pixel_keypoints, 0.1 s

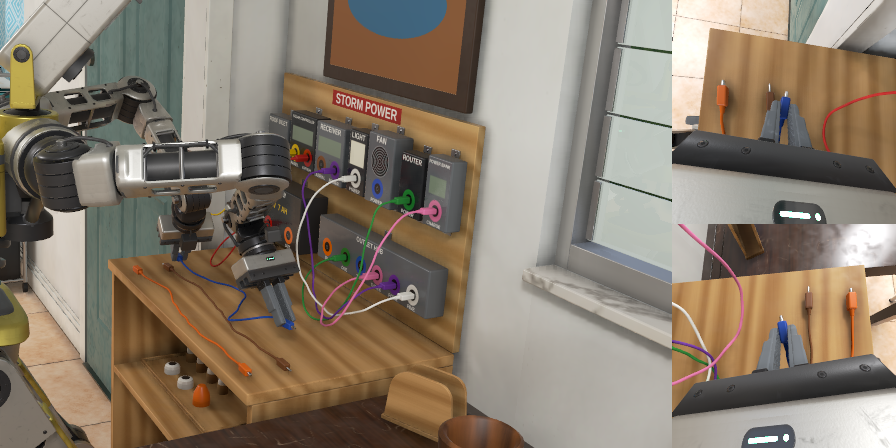R -93 168 1626, 37 90 -25, -75 13 -65, 12. L -345 67 1993, -27 59 76, 92 -7 38, 12. Base. Camera 665, 7 -96 -27

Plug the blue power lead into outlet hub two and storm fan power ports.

R418528496449615498441619502 L344496480349547480339548484 B500500500
